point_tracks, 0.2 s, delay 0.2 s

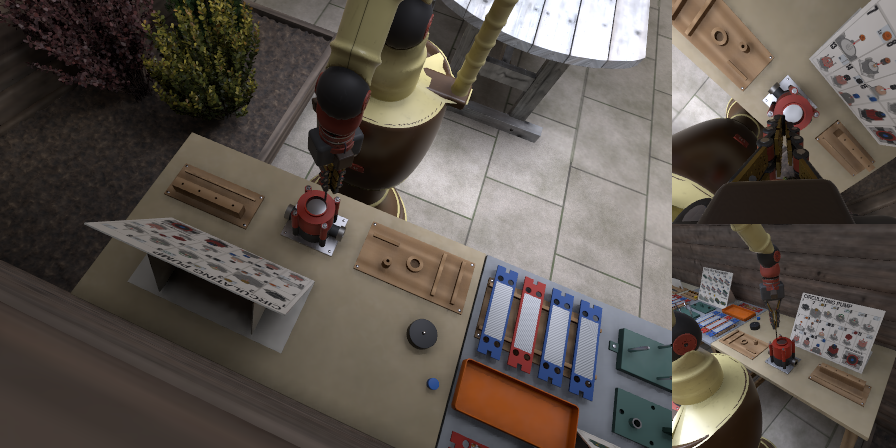R -16 -90 838, -10 41 91, -90 36 -25, 4. Base. Camera 1756, 8 -42 -91
0: (332.7, 150.4, 0.729)
1: (332.7, 180.3, 0.841)
2: (322.9, 183.9, 0.835)
base: (0.000, 0.000, 0.000)

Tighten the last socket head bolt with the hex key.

0: (344.7, 145.1, 0.735)
1: (338.8, 174.1, 0.848)
2: (337.0, 181.6, 0.839)
